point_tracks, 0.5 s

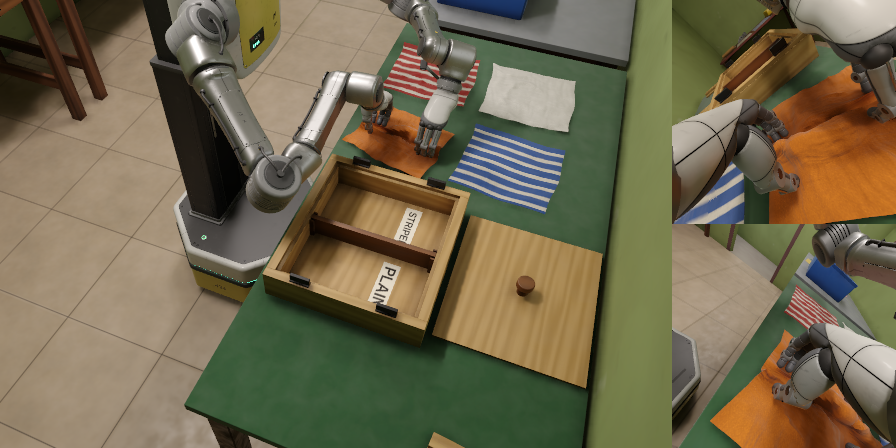R 102 -275 1582, 0 62 78, 43 -71 56, 26, tips 16 32 133, 25 73 135, 6 76 135, -11 71 131. L 245 -221 1539, -2 64 77, 43 -69 59, 61, tips 12 -12 134, 25 -90 135, 7 -89 135, -11 -90 131. Base. Camera 1064, 1 -63 -77
0: (374.2, 89.1, 1.487)
1: (368.4, 129.0, 1.569)
2: (375.0, 118.8, 1.595)
3: (0.016, 0.032, 0.133)
4: (0.025, 0.073, 0.135)
5: (0.006, 0.076, 0.135)
6: (-0.011, 0.071, 0.131)
10: (432.2, 105.7, 1.447)
11: (430.6, 132.3, 1.563)
12: (420.4, 150.4, 1.515)
13: (0.012, -0.012, 0.134)
14: (0.025, -0.090, 0.135)
15: (0.007, -0.089, 0.135)
16: (-0.011, -0.090, 0.131)
base: (0.000, 0.000, 0.000)

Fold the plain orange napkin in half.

0: (374.2, 89.4, 1.488)
1: (366.3, 132.4, 1.561)
2: (376.9, 116.2, 1.603)
3: (0.013, 0.015, 0.134)
4: (0.025, 0.086, 0.135)
5: (0.007, 0.085, 0.135)
6: (-0.011, 0.085, 0.131)
10: (432.2, 105.8, 1.447)
11: (427.7, 137.3, 1.550)
12: (423.2, 145.3, 1.529)
13: (0.015, -0.045, 0.128)
14: (0.023, -0.070, 0.133)
15: (0.007, -0.078, 0.134)
16: (-0.011, -0.082, 0.131)
